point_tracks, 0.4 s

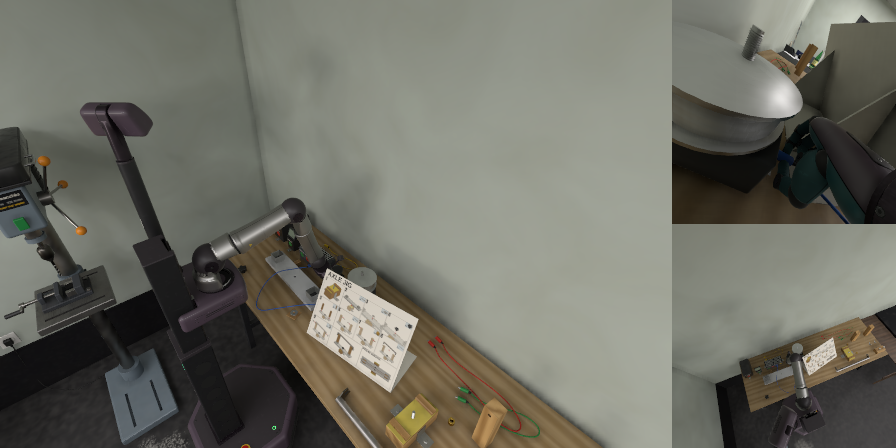R 47 361 1585, 28 86 44, 54 23 -81, 1, tips 17 35 105, 19 57 107, 6 45 63, -10 43 56, -22 42 51. Base. Camera 1229, -3 -82 -57
0: (338.1, 281.7, 1.533)
1: (344.0, 301.3, 1.594)
2: (346.6, 303.2, 1.577)
3: (0.017, 0.035, 0.105)
4: (0.019, 0.057, 0.107)
5: (0.006, 0.045, 0.063)
6: (-0.010, 0.043, 0.056)
7: (-0.022, 0.042, 0.051)
base: (0.000, 0.000, 0.000)

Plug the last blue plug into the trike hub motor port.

0: (337.6, 279.8, 1.534)
1: (343.7, 299.5, 1.595)
2: (346.1, 301.3, 1.579)
3: (0.021, 0.055, 0.093)
4: (0.024, 0.036, 0.093)
5: (0.007, 0.045, 0.063)
6: (-0.010, 0.044, 0.055)
